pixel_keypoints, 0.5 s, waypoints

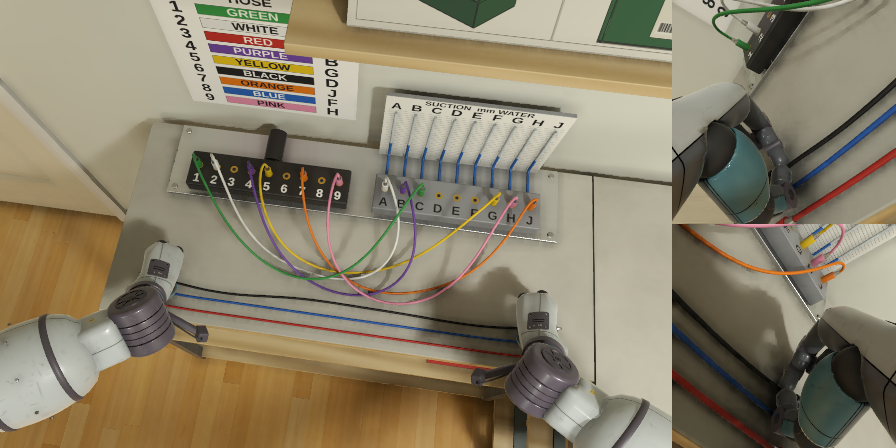R 382 199 1086, 39 34 86, 11 -94 32, 0, tips 25 48 133, 28 65 135, 9 54 80. L -345 107 1124, -36 27 89, -12 93 -34, 0, tips 25 -48 134, 28 -65 135, 9 -55 79. Base. Camera 1094, -1 -35 -94

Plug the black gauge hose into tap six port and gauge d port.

R698630472703659475703643475t501511494i502490494m500501497 L327553473320581476322566476t501489494i502510495m500498498
